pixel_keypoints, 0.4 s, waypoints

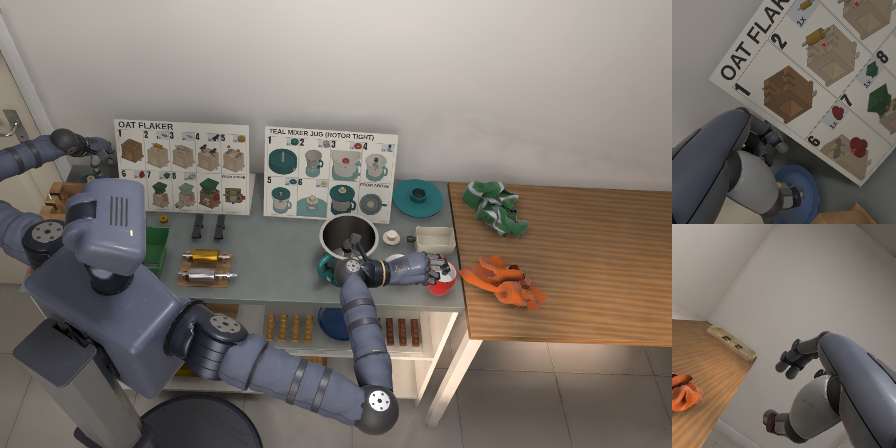R 234 123 1364, 65 38 66, 74 -50 -45, 44, tips 15 17 124, 24 76 125, 7 76 125, -10 41 66, -22 39 59. L -718 -179 1749, -12 60 79, -31 73 -60, 26, tips 15 -18 124, 15 -75 126, 6 -43 74, -10 -40 66, -21 -39 60. Base. Camera 1460, 5 -63 -78

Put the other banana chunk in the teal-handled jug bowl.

R566549500583584501607564499t500500500m500501500r500500499l501500499 L250376571249419566253408563t500500500m500500500r500500499l499500499 B500500500
